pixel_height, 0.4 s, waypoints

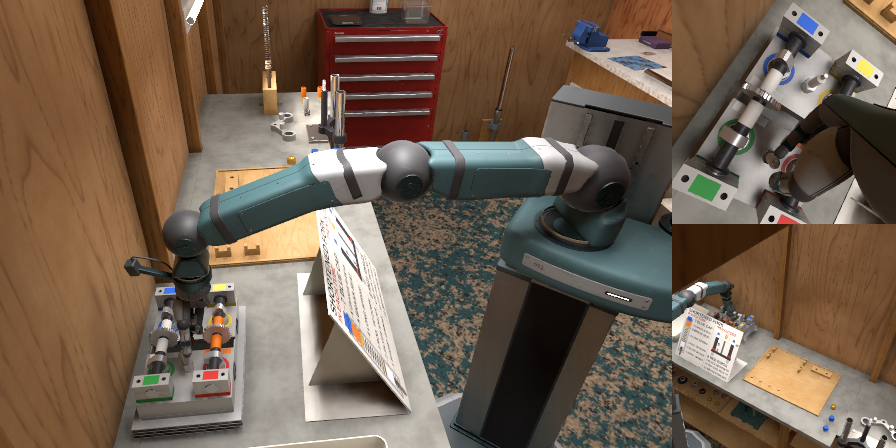R -258 711 605, -8 79 -61, 1 61 79, 7, tips 7 31 123, 16 62 126, 7 45 64. Base. Camera 846, 1 58 81, 100 -2 0

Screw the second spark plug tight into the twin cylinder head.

R183347135511397519502t500498500i500500499m500500500 B500500500
